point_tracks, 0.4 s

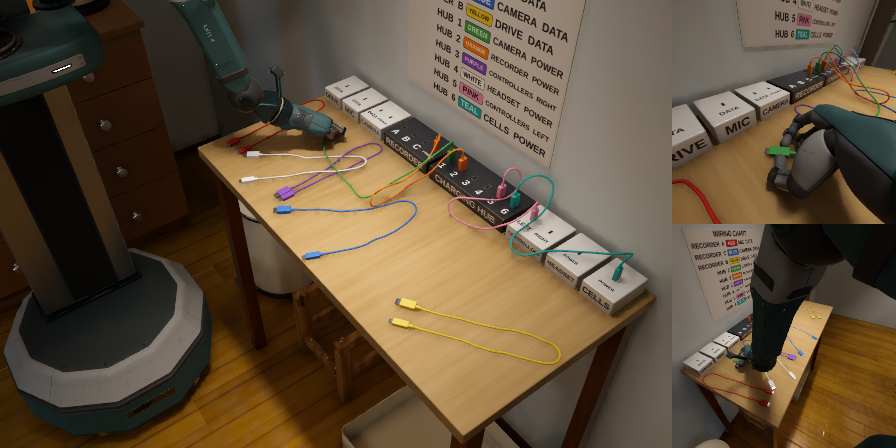R -15 -210 1545, 36 21 91, 85 32 -41, 5, tips 18 32 106, 22 60 107, 6 46 62. Base. Camera 897, -5 -73 -68
0: (308.3, 114.9, 1.436)
1: (324.1, 131.7, 1.550)
2: (333.2, 134.6, 1.540)
3: (0.018, 0.032, 0.106)
4: (0.022, 0.060, 0.107)
5: (0.006, 0.046, 0.062)
base: (0.000, 0.000, 0.000)

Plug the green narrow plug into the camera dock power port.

0: (307.7, 117.0, 1.438)
1: (323.4, 133.6, 1.552)
2: (332.9, 136.6, 1.541)
4: (0.022, 0.059, 0.107)
